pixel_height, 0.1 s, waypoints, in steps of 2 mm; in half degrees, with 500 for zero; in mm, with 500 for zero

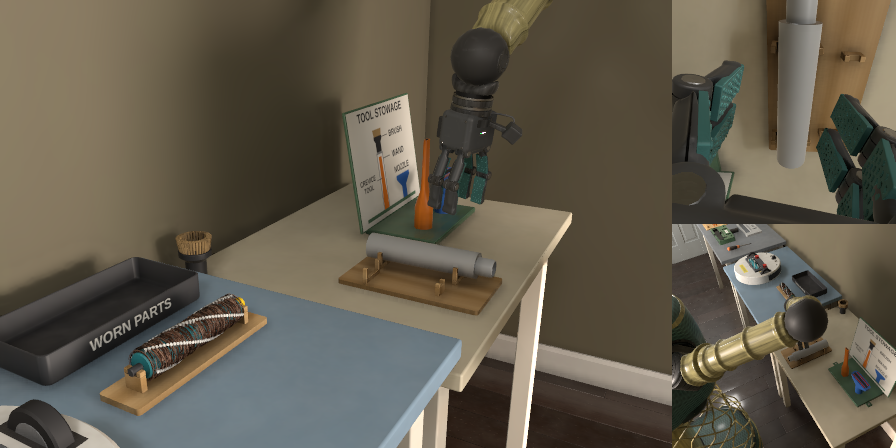R 201 320 1022, -8 99 6, -70 -1 -71, 70. Camera 1230, 0 34 94, 100 1 0

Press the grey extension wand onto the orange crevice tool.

R457203450500482500500
